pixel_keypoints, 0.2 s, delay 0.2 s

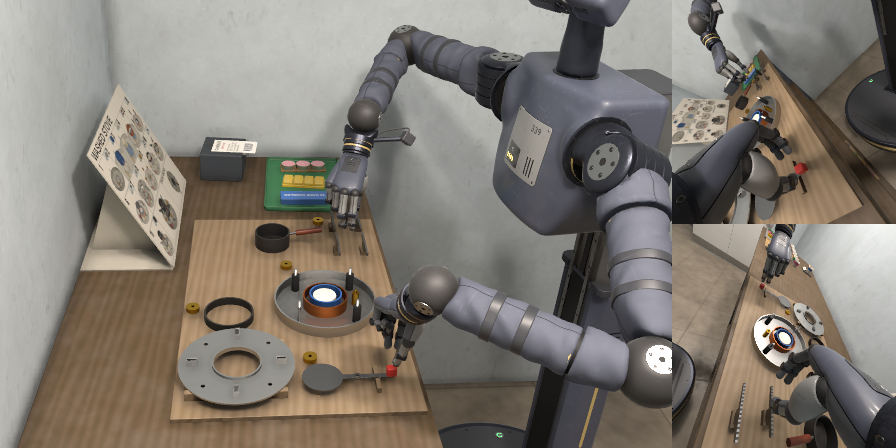R 32 -9 1592, -6 88 47, -30 43 -85, 26, tips 15 26 125, 24 67 125, 6 67 125, -10 41 66, -22 39 60. L 101 213 1270, -23 86 46, 10 49 -86, 28, tips 15 -25 125, 24 -68 125, 6 -67 125, -10 -40 66, -21 -39 59. Base. Camera 1732, 5 -87 -48

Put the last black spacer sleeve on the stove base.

R513398563510465560510477564t500500500i500500501m500500500r500500500l500500500 L578600500561699502556674498t500500500i500500500m500501500r500500500l500500500 B500500500
